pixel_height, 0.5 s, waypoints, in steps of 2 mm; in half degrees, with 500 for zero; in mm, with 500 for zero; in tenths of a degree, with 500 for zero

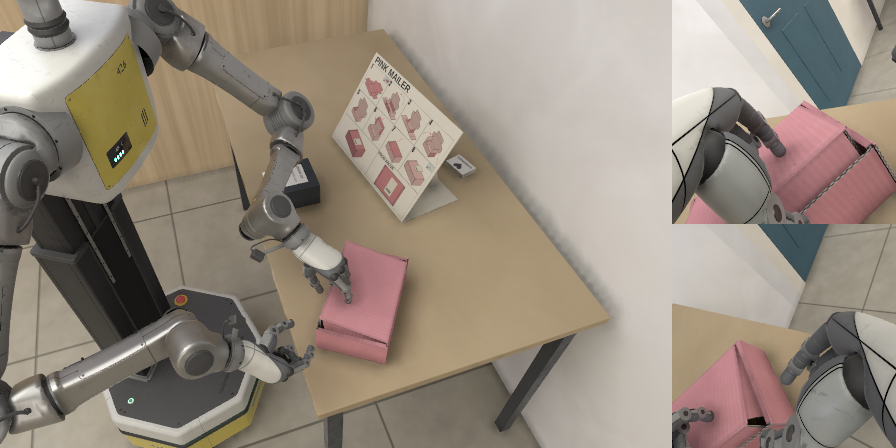R -72 938 514, 48 40 78, 59 51 -62, 30, tips 13 19 134, 16 83 136, 7 47 80, -11 44 71. L -5 977 644, 22 97 -12, -85 25 47, 40, tips 12 -12 134, 16 -88 135, 7 -47 79, -11 -43 70. Base. Camera 1884, 0 75 66, 100 0 0

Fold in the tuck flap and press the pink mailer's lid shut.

R299337473500502500501t500499500i500500500m500499499r500500500 L330299441507500511496t501496500i500500500m500500502r500500501 B500500500
